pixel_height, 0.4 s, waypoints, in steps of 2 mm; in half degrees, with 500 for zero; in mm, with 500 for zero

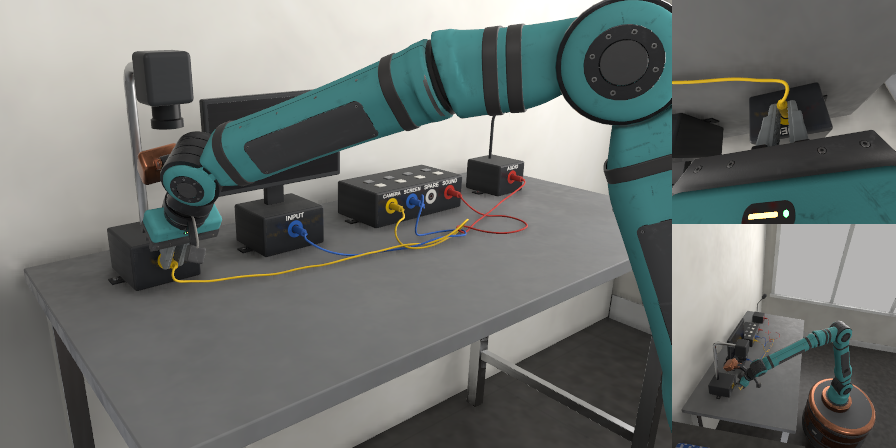R -276 382 939, -36 80 47, -80 0 -60, 12. Camera 1235, 0 32 95, 100 1 0

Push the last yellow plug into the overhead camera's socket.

R171259427500501500519
